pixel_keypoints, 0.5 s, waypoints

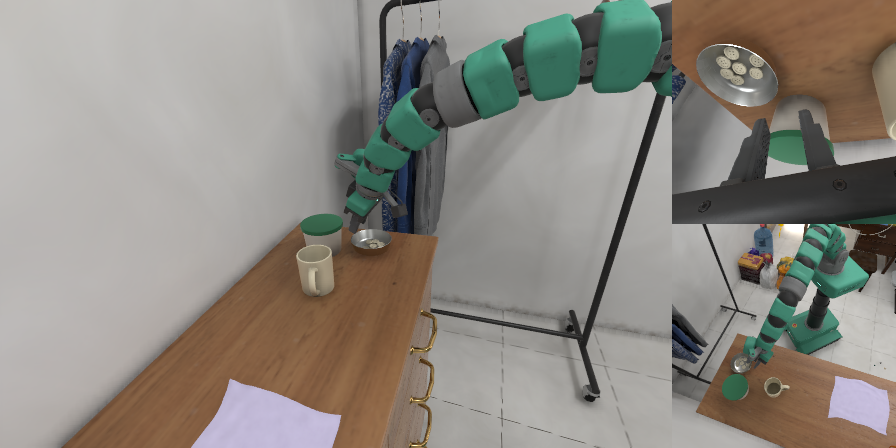R 54 -2 835, -17 60 78, -56 59 -58, 30. Camera 484, -8 -90 -44

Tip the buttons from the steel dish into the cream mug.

R543466524535505520525524519
